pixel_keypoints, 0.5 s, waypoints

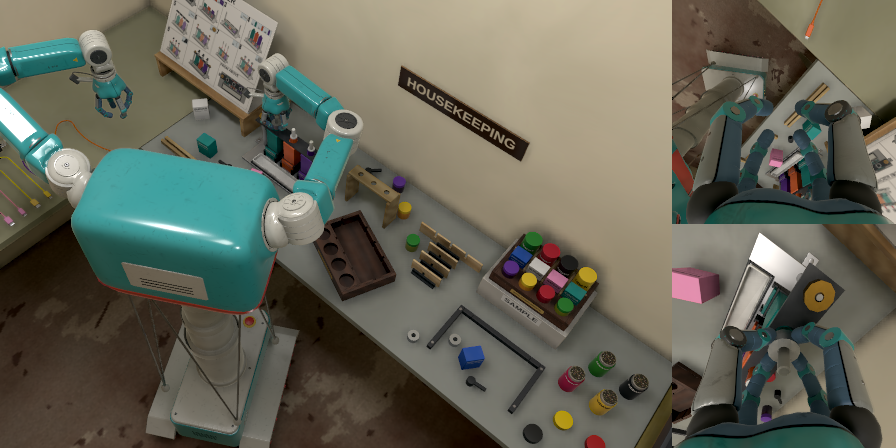R -180 -308 1885, -4 56 83, 81 -46 35, 24, tips 0 -19 122, 19 0 122, 0 19 122, -19 0 122. L -611 -320 1725, -3 57 82, -67 -63 41, 35, tips 0 24 123, 24 0 123, 0 -24 123, -24 0 123. Base. Camera 1545, 4 -56 -83

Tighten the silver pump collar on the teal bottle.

R439305499435346506445351494t500499500i501500500m500501500r499500500 L271280500278321499286336501t500500500i500500500m500500500r500500500 B500500500
